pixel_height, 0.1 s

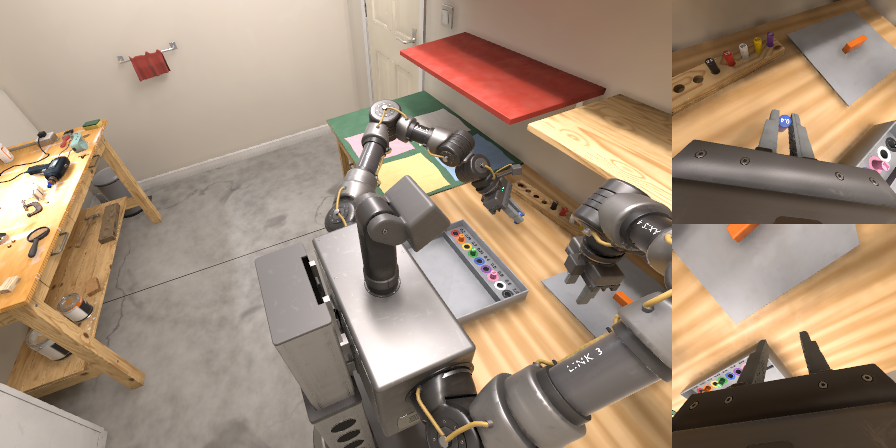R 434 713 433, 0 100 0, -1 0 -100, 44. L 432 770 732, 64 69 -33, -46 0 -89, 15. Base. Camera 860, -11 70 71, 99 16 0

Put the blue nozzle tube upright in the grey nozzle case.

R576288147 L513220092500518500495 B500500500
